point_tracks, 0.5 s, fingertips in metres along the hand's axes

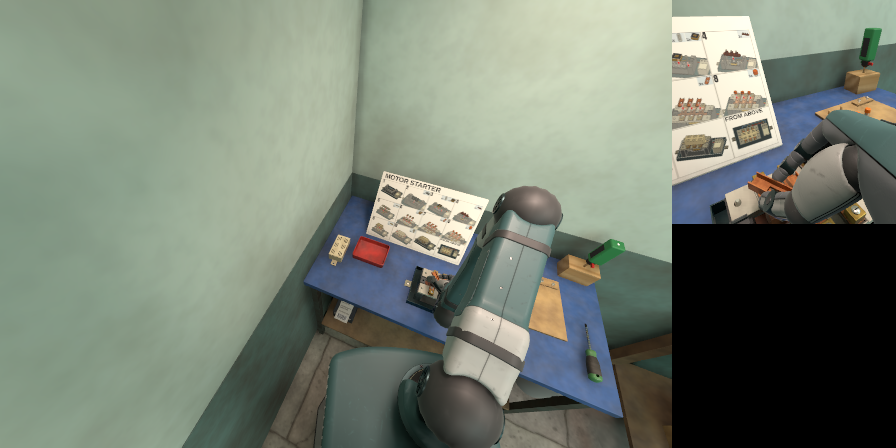R 372 198 913, -20 -3 98, 95 -26 18, 5, tips 16 31 124, 16 59 126, 7 44 67. Base. Camera 956, 0 -63 -78
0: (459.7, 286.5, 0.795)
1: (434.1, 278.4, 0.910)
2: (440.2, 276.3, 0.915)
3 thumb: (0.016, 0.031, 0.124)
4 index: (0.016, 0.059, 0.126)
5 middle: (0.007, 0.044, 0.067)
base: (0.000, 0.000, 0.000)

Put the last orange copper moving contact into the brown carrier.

0: (457.8, 287.8, 0.804)
1: (433.5, 279.5, 0.920)
2: (438.3, 277.8, 0.924)
3 thumb: (0.017, 0.035, 0.124)
4 index: (0.016, 0.055, 0.125)
